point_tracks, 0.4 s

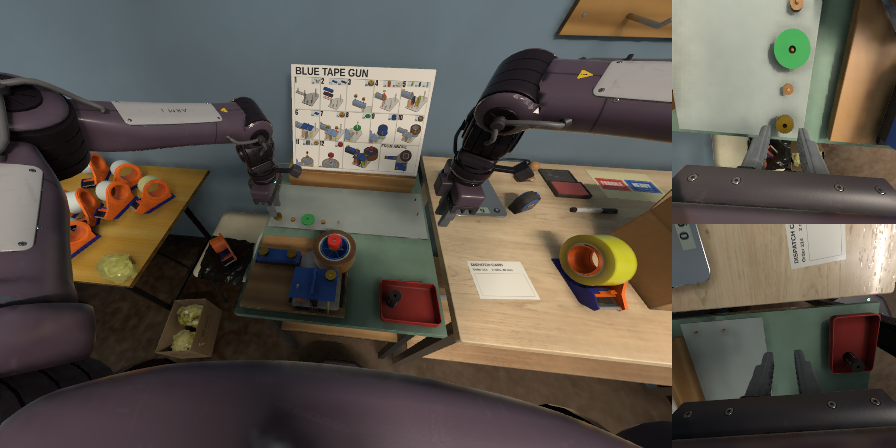R 248 -19 521, 1 60 80, -10 79 -60, 25. L -187 -49 685, 0 60 80, -10 79 -60, 32. Base. Head 6 53. Camera 1438, 0 -60 -80
0: (465.1, 175.1, 0.426)
1: (439.8, 207.8, 0.535)
2: (443.4, 222.6, 0.508)
10: (263.7, 176.7, 0.589)
11: (271.6, 213.4, 0.669)
12: (276.1, 200.5, 0.701)
base: (0.000, 0.000, 0.000)
head: (0.099, 0.918)

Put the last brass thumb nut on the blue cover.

0: (465.3, 175.1, 0.426)
1: (439.9, 207.8, 0.535)
2: (443.5, 222.6, 0.508)
10: (264.3, 178.4, 0.593)
11: (272.0, 214.6, 0.673)
12: (276.5, 201.8, 0.705)
head: (0.101, 0.918)
